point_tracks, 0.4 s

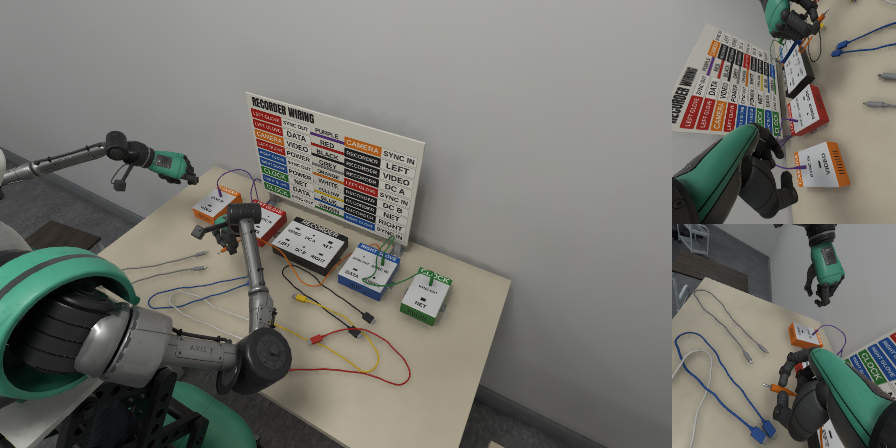R -291 66 1050, -8 74 67, -56 -59 59, 0, tips 18 35 107, 24 54 109, 7 45 63, -10 43 57, -22 42 51. L -458 -125 1181, 5 29 95, -99 -7 8, 10, tips 18 -29 106, 17 -65 108, 6 -43 74, -10 -40 66, -21 -39 60. Base. Camera 917, -1 -71 -70
0: (222.5, 213.7, 0.971)
1: (229.1, 249.6, 1.045)
2: (226.2, 245.0, 1.056)
3: (0.018, 0.035, 0.107)
4: (0.024, 0.054, 0.109)
5: (0.007, 0.045, 0.063)
6: (-0.010, 0.043, 0.057)
7: (-0.022, 0.042, 0.051)
10: (166.4, 164.9, 1.067)
11: (180.1, 181.7, 1.182)
12: (189.6, 182.3, 1.180)
13: (0.018, -0.029, 0.106)
14: (0.017, -0.065, 0.108)
15: (0.006, -0.043, 0.074)
16: (-0.010, -0.040, 0.066)
17: (-0.021, -0.039, 0.060)
base: (0.000, 0.000, 0.000)

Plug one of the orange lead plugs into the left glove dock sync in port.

0: (236.6, 207.0, 0.896)
1: (254.4, 237.6, 0.988)
2: (248.6, 234.1, 0.996)
3: (0.020, 0.047, 0.100)
4: (0.021, 0.044, 0.102)
6: (-0.010, 0.044, 0.056)
